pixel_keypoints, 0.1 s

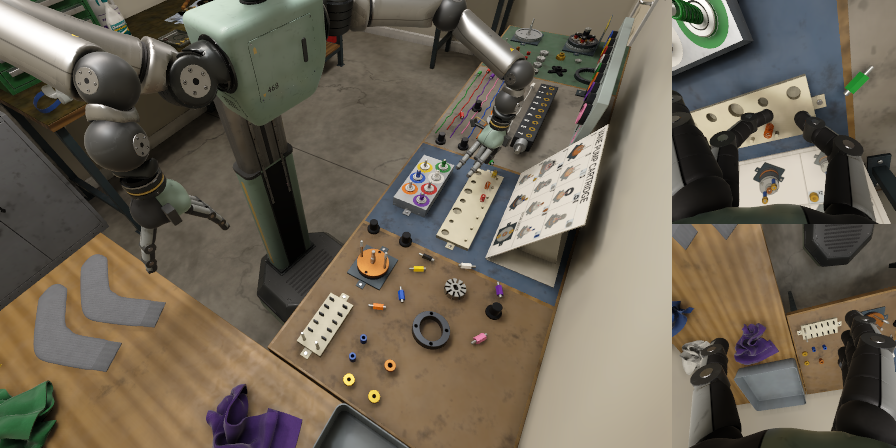R -290 32 662, 6 62 79, 68 -60 42, 126, tips 0 -75 145, 23 74 147, 0 74 147, -23 74 147. L 511 -215 1190, 1 64 77, 83 -43 35, 23, tips 0 21 145, 23 -103 129, 0 -20 147, -23 -99 132. Base. Camera 1789, -6 -62 -78

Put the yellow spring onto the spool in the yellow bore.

R321461500 L666368503656408502652415503t500500500i500500500m500501500r500496496 B500500500
